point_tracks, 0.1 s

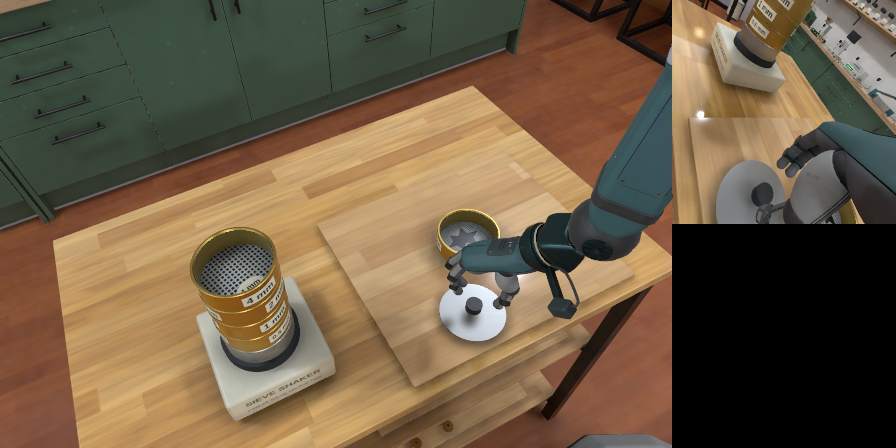R 221 108 776, 7 64 77, -86 -35 37, 46, tips 15 16 124, 21 78 125, 4 77 125. Base. Camera 763, -7 -64 -77
0: (490.8, 245.7, 0.684)
1: (499.1, 301.5, 0.763)
2: (457.8, 284.3, 0.788)
3: (0.015, 0.016, 0.124)
4: (0.021, 0.078, 0.125)
5: (0.004, 0.077, 0.125)
base: (0.000, 0.000, 0.000)

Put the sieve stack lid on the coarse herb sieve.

0: (489.1, 251.1, 0.696)
1: (497.3, 305.4, 0.775)
2: (456.9, 288.5, 0.800)
3: (0.015, 0.016, 0.125)
